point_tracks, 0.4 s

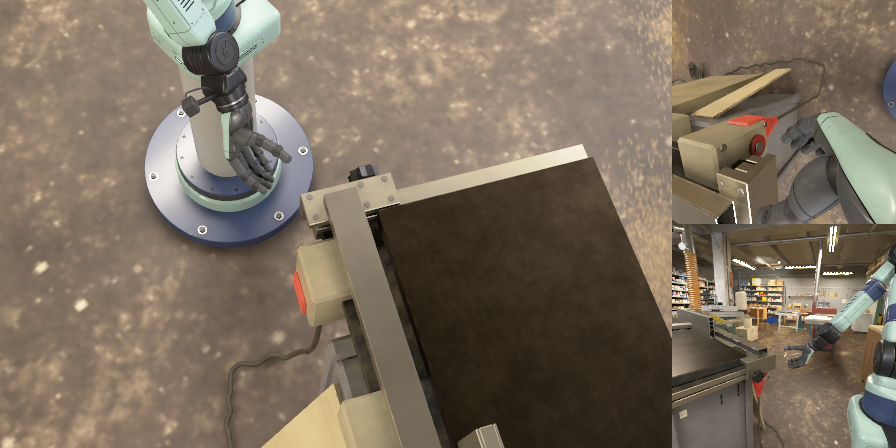R -114 -94 1556, 77 63 6, -47 51 72, 80, tips 15 -1 125, 21 94 126, 4 94 125, -12 95 122, -27 95 107. Camera 2295, 6 -37 -93
0: (219.9, 128.3, 1.549)
1: (283.8, 155.3, 1.520)
2: (260.6, 185.9, 1.592)
3: (0.015, -0.001, 0.125)
4: (0.021, 0.094, 0.126)
5: (0.004, 0.094, 0.125)
6: (-0.012, 0.095, 0.122)
7: (-0.027, 0.095, 0.107)

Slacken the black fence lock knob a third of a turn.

0: (275.9, 117.9, 1.638)
1: (316.8, 153.9, 1.566)
2: (315.9, 173.2, 1.662)
3: (0.015, 0.000, 0.125)
4: (0.021, 0.094, 0.125)
5: (0.004, 0.095, 0.125)
7: (-0.027, 0.096, 0.106)
